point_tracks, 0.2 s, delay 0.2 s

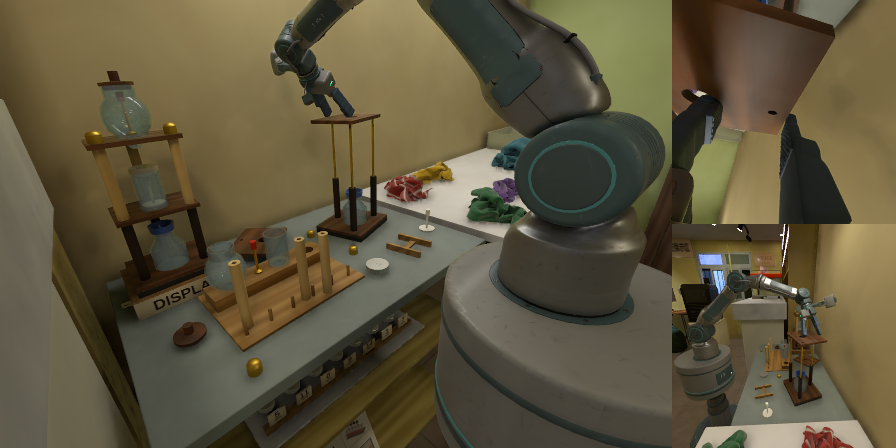R -21 -354 980, 34 39 85, -84 -28 47, 71. Base. Camera 453, -6 -91 -41
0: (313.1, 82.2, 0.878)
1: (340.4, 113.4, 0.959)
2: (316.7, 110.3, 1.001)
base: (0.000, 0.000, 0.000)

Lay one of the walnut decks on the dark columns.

0: (313.4, 85.5, 0.881)
1: (338.9, 116.0, 0.965)
2: (318.6, 113.3, 1.001)
